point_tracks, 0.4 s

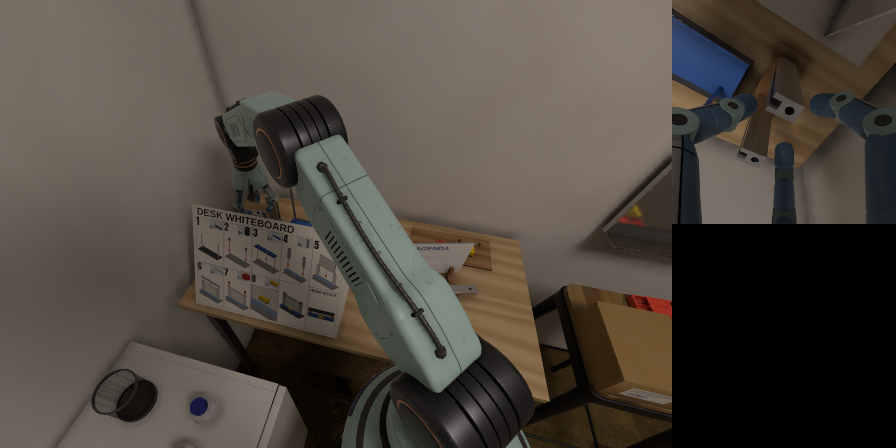R -228 -52 869, 0 66 75, -97 -19 17, 49, tips 0 -33 146, 28 16 147, -28 16 146. Base. Camera 805, 0 -66 -75
0: (247.9, 172.8, 0.779)
1: (267.9, 207.2, 0.863)
2: (246.3, 203.0, 0.875)
3: (0.000, -0.033, 0.146)
4: (0.028, 0.016, 0.147)
5: (-0.028, 0.016, 0.146)
base: (0.000, 0.000, 0.000)

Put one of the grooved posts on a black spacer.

0: (250.7, 184.2, 0.809)
1: (267.7, 216.0, 0.894)
2: (251.0, 212.6, 0.903)
3: (0.000, -0.028, 0.146)
4: (0.022, 0.013, 0.145)
5: (-0.022, 0.013, 0.145)
